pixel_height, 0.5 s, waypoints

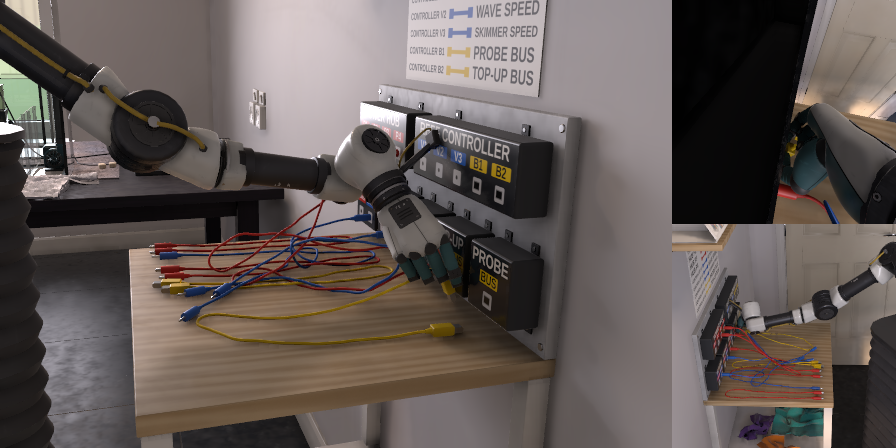R 167 323 894, 47 88 8, 16 1 -99, 4, tips 13 33 107, 18 59 110, 7 45 62, -10 43 56, -22 42 51. Base. Camera 373, 0 26 97, 100 -1 0

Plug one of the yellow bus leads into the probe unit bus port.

R449284048500500500496t508525483i506474480m500500501r500500500l500500500 B500500500
